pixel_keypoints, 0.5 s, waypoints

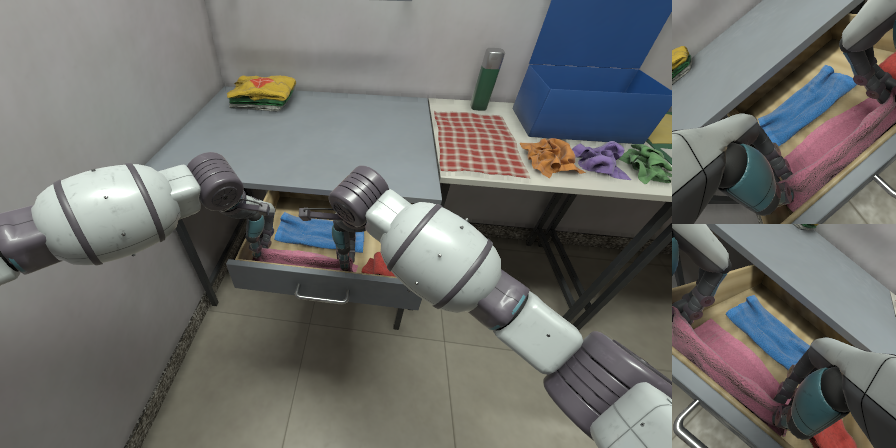R 21 85 789, 0 87 50, 1 -50 87, 0, tips 22 45 154, 30 66 154, 6 65 153. L -189 60 812, -7 86 51, -27 48 -84, 1, tips 20 -46 154, 30 -66 155, 6 -69 152. Base. Head 8 44. Camera 1358, 0 -72 -69

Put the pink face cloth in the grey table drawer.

R510482535510547538509539537t501526490i499485494m500495497 L425466534427529541430524532t504474490i499518492m500502499 B500500500
